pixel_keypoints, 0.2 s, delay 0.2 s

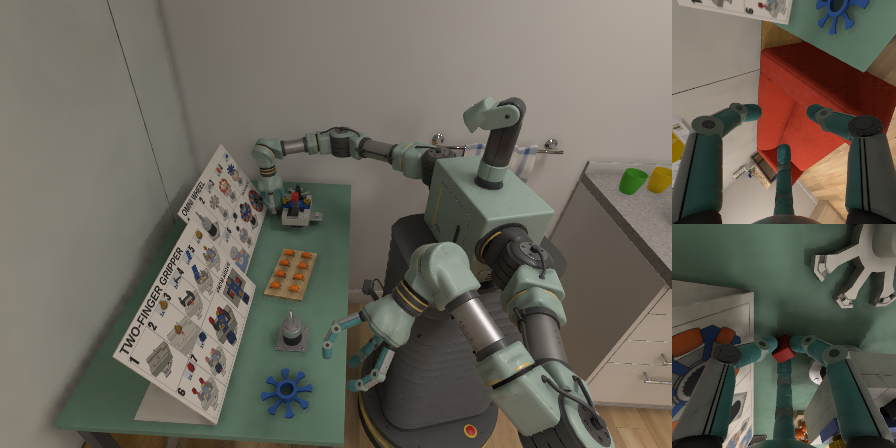R -238 -59 1481, 6 84 54, 91 17 -38, 19, tips 0 -18 147, 14 8 148, -16 10 147. L 18 247 670, -64 75 17, 41 15 90, 59, tips 0 38 146, 32 -19 147, -32 -19 147. Base. Camera 1711, 3 -78 -62

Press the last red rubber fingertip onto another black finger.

R433434500436476498440477503t500511495i489494493m512492493 L555637500519703503499715496t500500500i500500500m500500500 B500500500
